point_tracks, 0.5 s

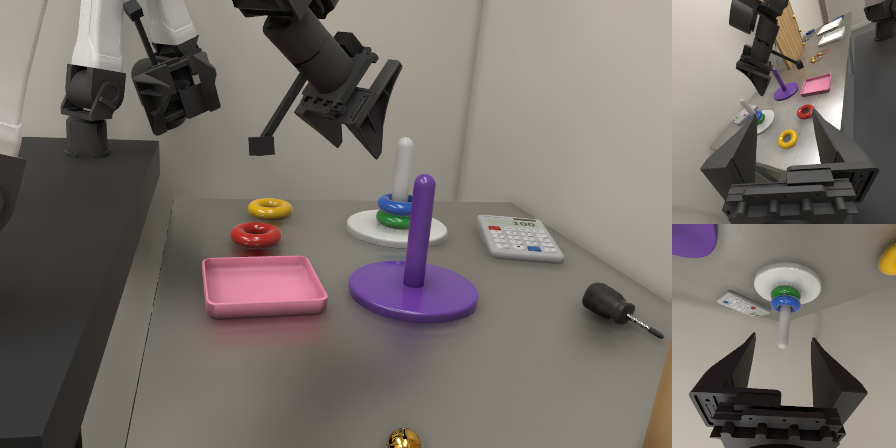R 24 -104 814, 56 48 68, -64 -28 72, 75. L -224 -222 942, 62 41 -67, -77 46 -43, 75. Camera 1093, 7 -95 -31
0: (299.1, 87.4, 0.733)
1: (378.0, 151.2, 0.780)
2: (330.4, 137.9, 0.848)
10: (155.4, 59.4, 1.022)
11: (160.9, 89.4, 0.921)
12: (215.4, 66.8, 0.962)

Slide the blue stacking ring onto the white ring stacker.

done
